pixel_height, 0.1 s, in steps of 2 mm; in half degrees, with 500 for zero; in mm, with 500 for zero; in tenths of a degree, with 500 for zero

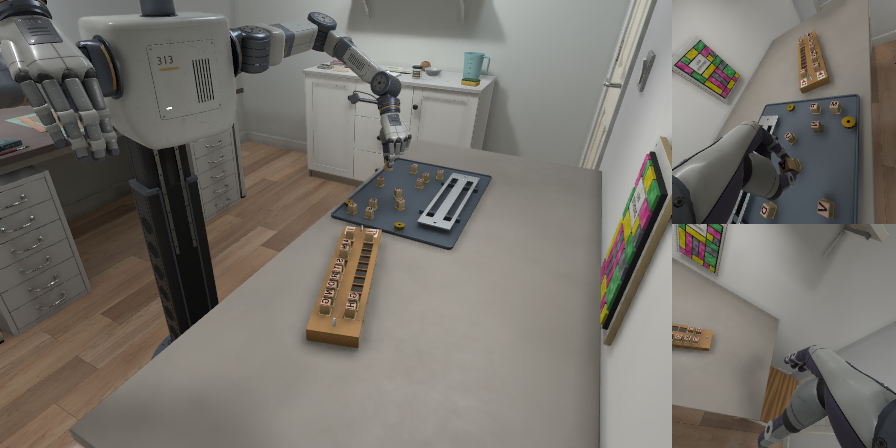R -311 173 512, 0 100 0, 73 0 -69, 96, tips 15 -12 123, 21 106 124, 4 106 125, -13 107 122, -28 104 102. L 158 464 1161, 0 100 1, -24 -1 97, 5, tips 16 -33 124, 16 -61 125, 6 -45 62, -10 -42 56, -22 -42 50. Base. Camera 1434, 0 50 86, 100 -1 0

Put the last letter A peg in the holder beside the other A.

R087135631 L386167485500483500495t502484495i502516495m500500500r500500500l500500500 B500500500
